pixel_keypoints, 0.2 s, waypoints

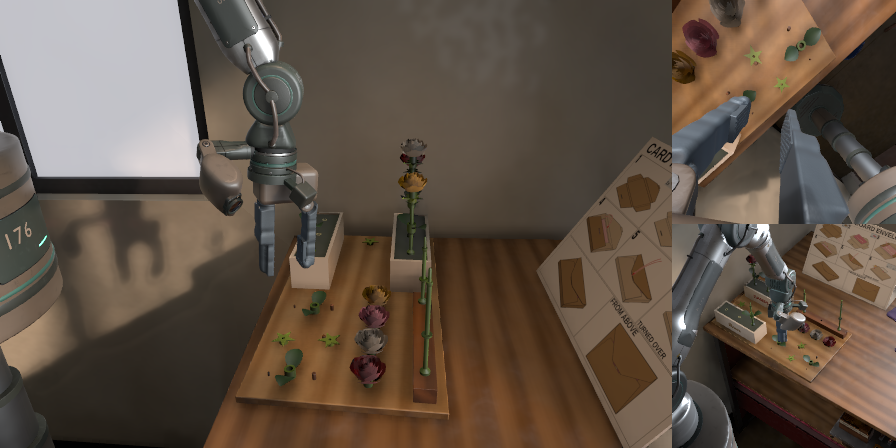R -96 59 712, -7 92 38, -92 9 -39, 42. Base. Camera 1302, -4 -91 -41

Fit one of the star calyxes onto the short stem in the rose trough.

R433494490452602490411611491 B500500500
